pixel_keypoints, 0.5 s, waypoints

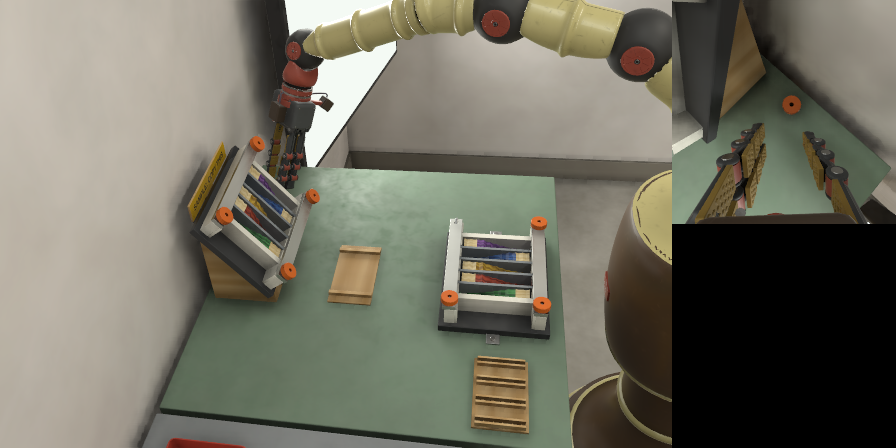R -124 -107 1579, -23 87 44, -57 -49 66, 45. Base. Camera 1022, -8 -76 -65

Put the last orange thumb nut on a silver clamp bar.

R431370499428456499412435499
